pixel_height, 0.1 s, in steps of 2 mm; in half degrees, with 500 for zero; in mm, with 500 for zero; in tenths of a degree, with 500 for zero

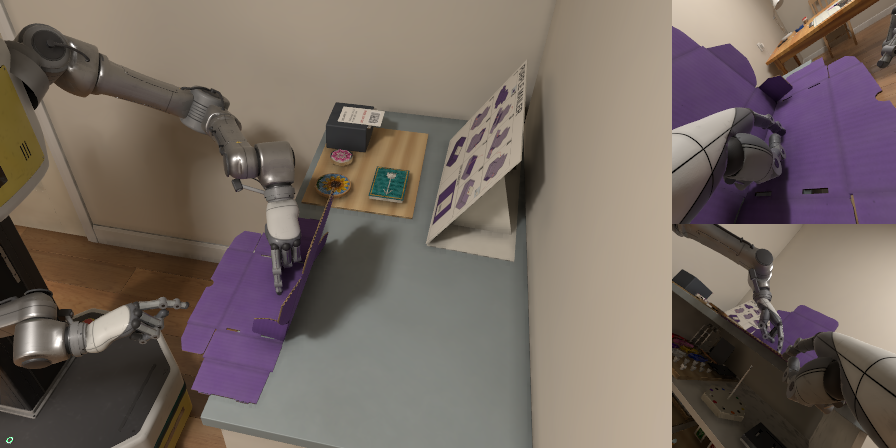R -350 932 693, 71 68 19, 66 -73 18, 0, tips 27 86 102, 31 118 131, 6 44 70, -10 41 64. L -121 888 824, 3 99 -15, -21 15 97, 0, tips 27 -84 103, 31 -119 131, 6 -44 69, -10 -40 64. Base. Camera 1689, 0 68 74, 100 1 0

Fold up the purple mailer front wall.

R180330365501502495500t500499501m501500499r500500500 L281270395505500501500t500501500i498525505m500500500r500500500 B500500500
